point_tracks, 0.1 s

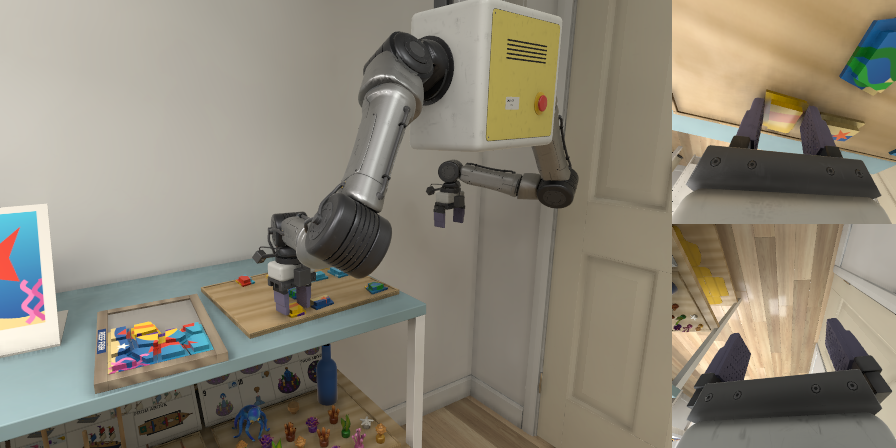R 389 -9 1531, 2 97 23, 77 -16 62, 94. L -96 179 999, 2 97 23, 74 -16 66, 47. Base. Camera 1287, -2 -97 -23
0: (449.4, 185.6, 1.503)
1: (437.8, 223.0, 1.495)
2: (458.1, 217.7, 1.566)
10: (290.1, 251.7, 0.971)
11: (303.8, 298.9, 1.021)
12: (279.9, 307.4, 0.977)
base: (0.000, 0.000, 0.000)

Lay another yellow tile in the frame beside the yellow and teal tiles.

0: (449.5, 185.6, 1.503)
1: (437.8, 223.0, 1.495)
2: (458.1, 217.7, 1.566)
10: (290.0, 251.7, 0.971)
11: (300.9, 299.9, 1.015)
12: (283.0, 306.2, 0.982)
